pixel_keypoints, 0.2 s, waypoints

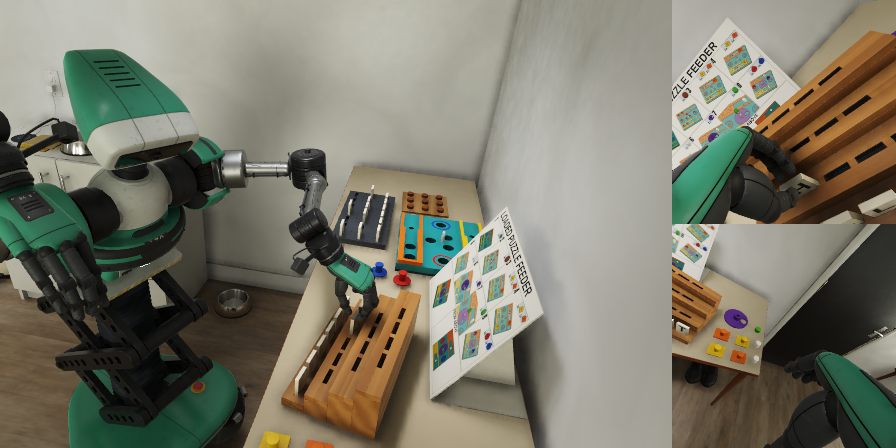R -353 80 607, -7 87 49, 86 30 -42, 96, tips 15 -12 123, 21 106 124, 4 106 125, -13 107 122, -28 104 102. L 42 191 1001, 2 84 54, -95 -15 27, 13, tips 15 -33 125, 24 -61 126, 6 -60 125, -10 -41 59, -22 -40 54. Base. Camera 755, 7 -87 -48

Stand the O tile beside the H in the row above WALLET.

R214469500 L520540505511603506528608504t501504500i500497500m501496500r500501504l500500502 B500500500
